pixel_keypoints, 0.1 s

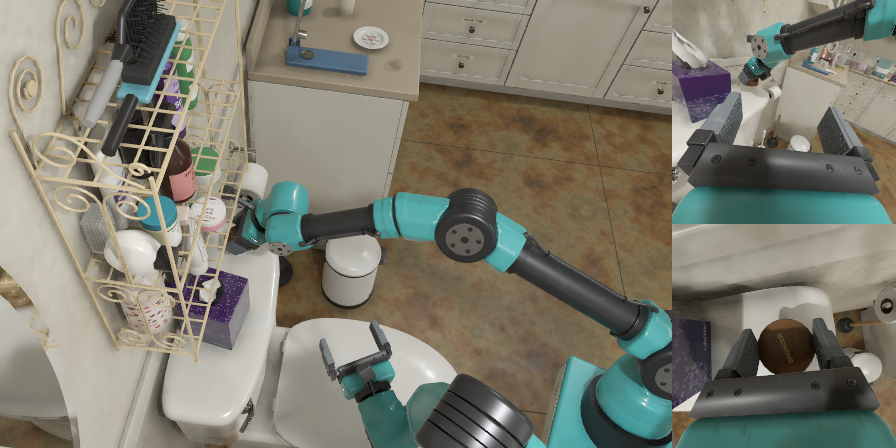R -230 26 1429, -68 35 64, 13 -81 57, 65. L 26 217 1180, -38 -82 43, 92 -30 24, 94. Camera 1560, 8 -59 -81

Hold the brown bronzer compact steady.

R442494474408549476412505474 L540754502541651500486683501
